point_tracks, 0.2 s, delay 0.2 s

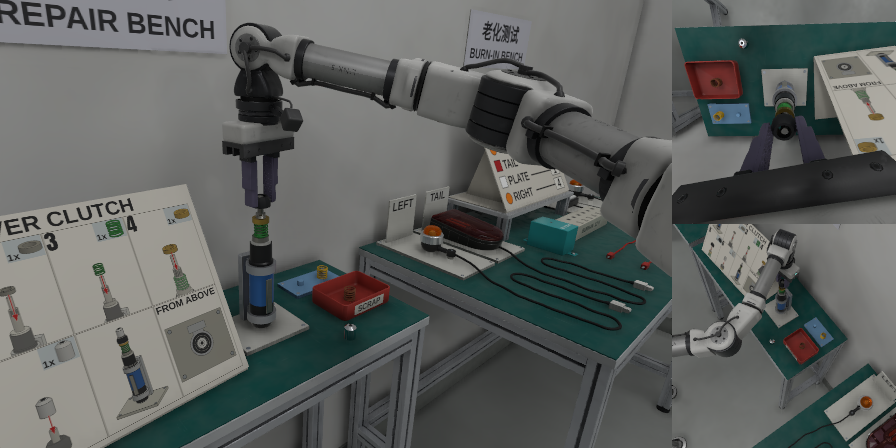R -122 -44 741, -4 94 34, -59 25 -77, 30. Camera 1204, 4 -94 -33
0: (258.5, 120.0, 0.700)
1: (270.4, 192.3, 0.760)
2: (248.2, 198.8, 0.721)

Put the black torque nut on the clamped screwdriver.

0: (259.0, 123.8, 0.702)
1: (264.5, 197.5, 0.750)
2: (255.5, 200.2, 0.735)
